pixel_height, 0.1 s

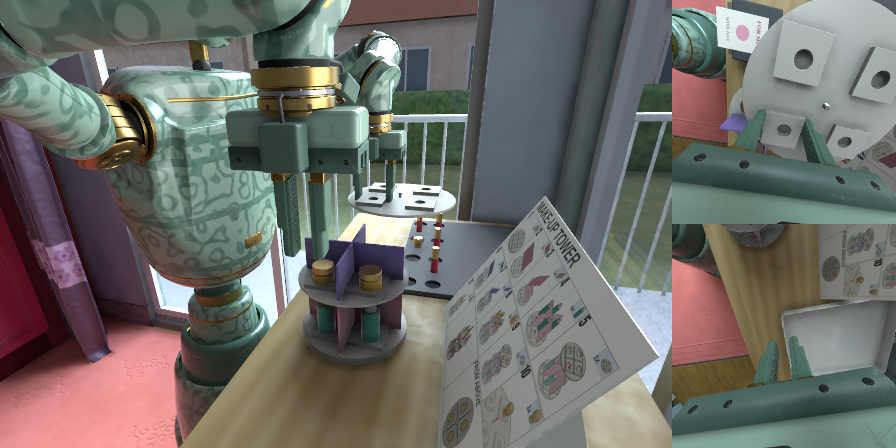R -33 139 306, -1 100 1, 97 1 -25, 17. L 67 204 666, 0 100 0, 94 0 -35, 50. Base. Camera 469, -1 37 93, 100 4 0

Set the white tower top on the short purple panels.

R305242330 L354206251500499500492 B500500500
